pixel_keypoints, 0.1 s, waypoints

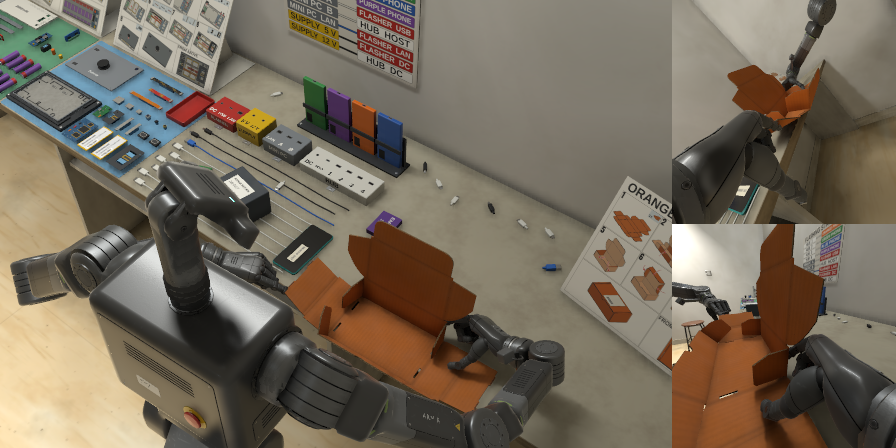R 239 254 1793, -72 41 56, -21 -90 39, 51, tips 22 2 123, 15 93 126, 6 44 74, -10 40 66, -21 39 60. L -148 160 1890, 55 61 57, -81 21 55, 70, tips 15 11 123, 15 -104 124, 6 -44 74, -10 -40 66, -21 -39 60. Base. Camera 2299, -3 -68 -73

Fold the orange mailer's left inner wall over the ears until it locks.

R656655503614705505606661503t481501499i501496500m500500500r500500499l500500500 L417533484422599479460591483t500500500i500499500m500500500r500500499l501500499 B500499500
